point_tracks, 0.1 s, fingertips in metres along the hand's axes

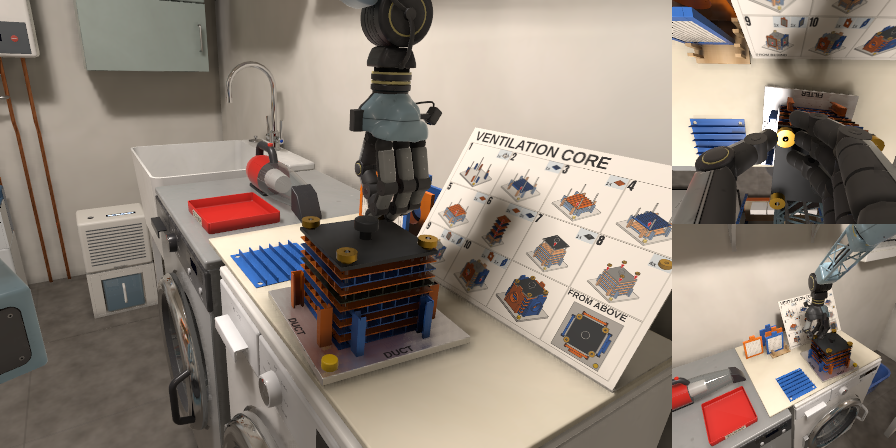R 76 -34 720, -3 93 36, 47 33 -82, 21, tips 0 -21 175, 30 15 176, 0 24 178, -30 15 176. Base. Camera 402, 3 -93 -36
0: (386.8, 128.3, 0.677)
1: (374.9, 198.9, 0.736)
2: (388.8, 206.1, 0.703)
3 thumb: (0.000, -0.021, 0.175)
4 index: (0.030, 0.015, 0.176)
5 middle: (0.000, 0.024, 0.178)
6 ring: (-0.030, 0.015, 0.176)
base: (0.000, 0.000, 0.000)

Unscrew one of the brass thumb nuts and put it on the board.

0: (386.1, 128.7, 0.674)
1: (374.0, 201.3, 0.724)
2: (387.7, 204.8, 0.710)
3 thumb: (0.000, -0.011, 0.172)
5 middle: (0.000, 0.014, 0.176)
6 ring: (-0.030, 0.014, 0.176)
